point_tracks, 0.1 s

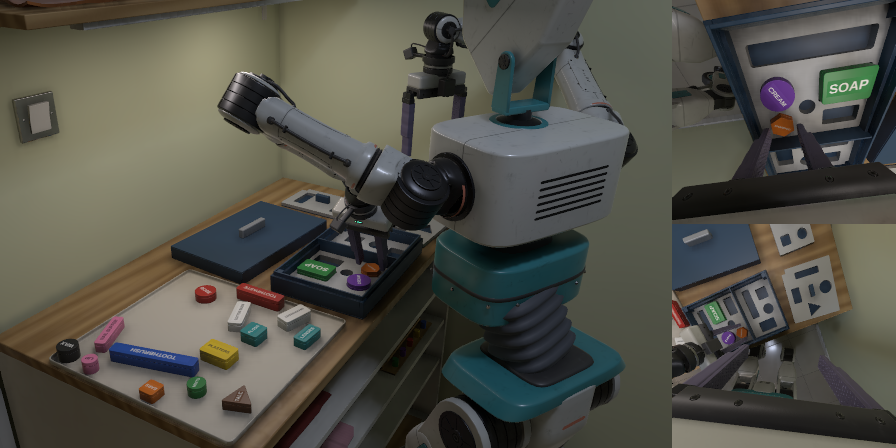R 217 -179 1404, -2 91 42, 85 -20 48, 128. L 81 85 1409, 15 70 70, -88 -22 41, 48. Base. Camera 1523, 2 -91 -42
0: (434.6, 92.3, 1.353)
1: (404.0, 149.3, 1.369)
2: (454.4, 140.0, 1.440)
10: (364.2, 223.6, 1.325)
11: (357.1, 256.3, 1.423)
12: (384.0, 263.7, 1.395)
base: (0.000, 0.000, 0.000)

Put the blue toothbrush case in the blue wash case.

0: (434.7, 92.2, 1.353)
1: (404.1, 149.2, 1.369)
2: (454.5, 140.0, 1.440)
10: (362.4, 210.7, 1.309)
11: (355.1, 245.1, 1.406)
12: (381.9, 252.9, 1.377)
